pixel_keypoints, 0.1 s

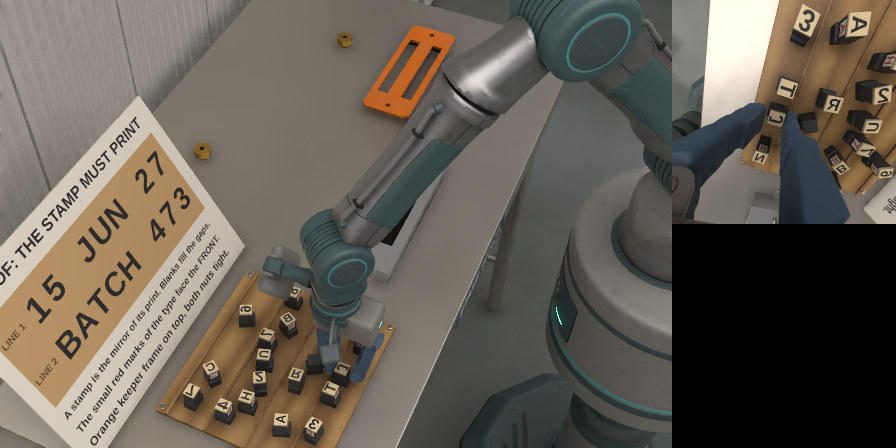R 1 193 1275, 0 65 76, -92 -30 26, 24. Base. Camera 1129, 0 -66 -76

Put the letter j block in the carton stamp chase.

R501633503515715502486700502 B500500500
